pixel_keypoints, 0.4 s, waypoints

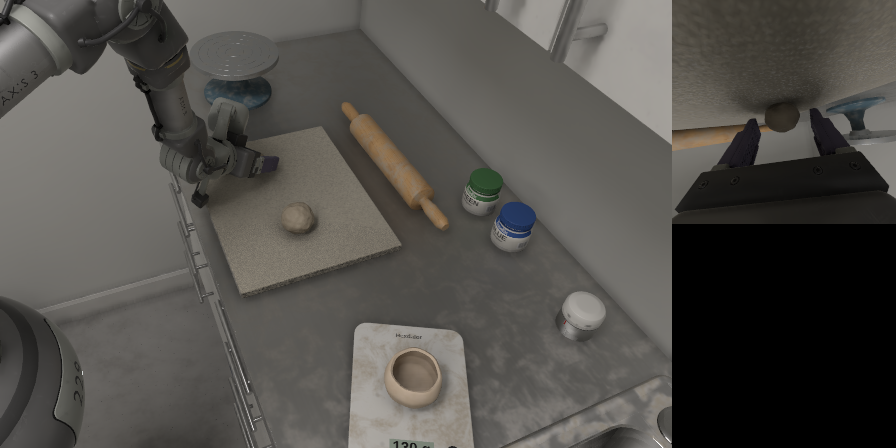R -159 -133 1107, 36 -11 93, -88 -36 30, 70. Camera 756, 5 -69 -72

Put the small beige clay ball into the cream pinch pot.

R387396498432403502408389494
